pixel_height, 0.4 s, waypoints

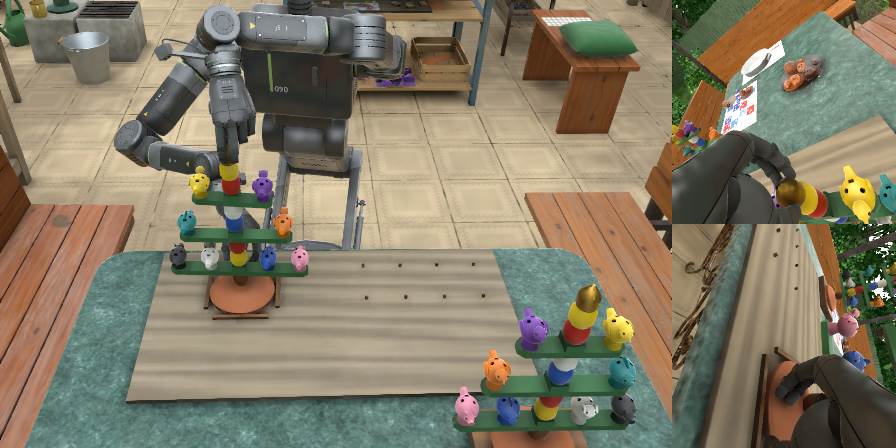R -210 953 1052, -22 86 -46, 89 -2 -46, 40, tips 14 19 124, 23 75 125, 6 75 125, -10 40 66, -21 39 60. L -192 615 977, 0 100 0, -26 0 97, 23, tips 14 -28 124, 24 -65 125, 6 -66 125, -10 -42 57, -22 -41 52. Base. Camera 999, 1 63 78, 100 -2 0

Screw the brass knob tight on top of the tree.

R235261038502501501506i500499500m500511503r500500499l500500500 L226151384501518500485t507480494i498509498m500509497r499499499l500499499
